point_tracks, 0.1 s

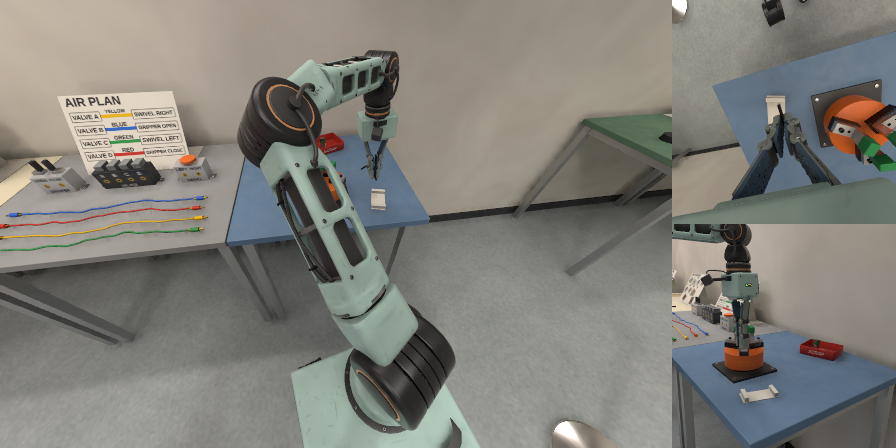R 122 -168 718, 8 66 75, -99 17 -4, 4. Base. Camera 1391, 0 -68 -74
0: (375.1, 134.8, 0.628)
1: (376.7, 169.9, 0.718)
2: (369.5, 171.1, 0.717)
base: (0.000, 0.000, 0.000)

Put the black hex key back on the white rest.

0: (387.7, 143.3, 0.654)
1: (382.0, 177.0, 0.744)
2: (376.1, 176.9, 0.742)
base: (0.000, 0.000, 0.001)
